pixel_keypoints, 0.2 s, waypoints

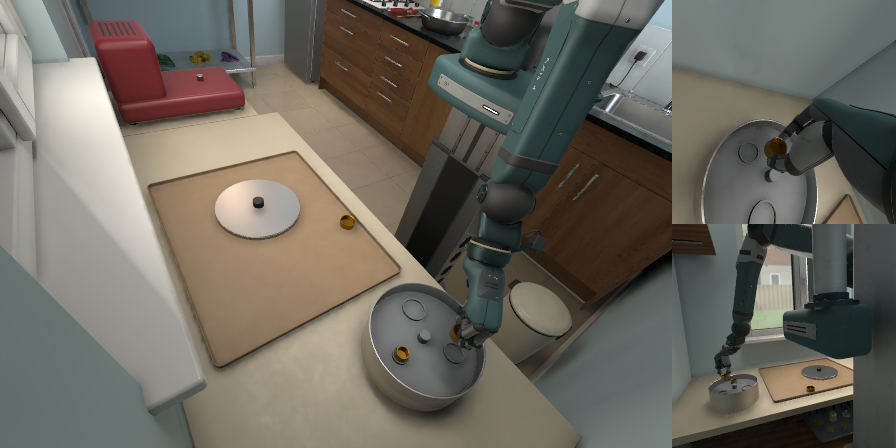R 220 186 540, -14 69 71, -21 68 -70, 15, tips 15 26 125, 16 67 126, 7 44 63. Base. Camera 626, 14 -69 -71

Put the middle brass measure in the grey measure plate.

R662621530628662516629678535t501514497i502486497m500500500 B500500500
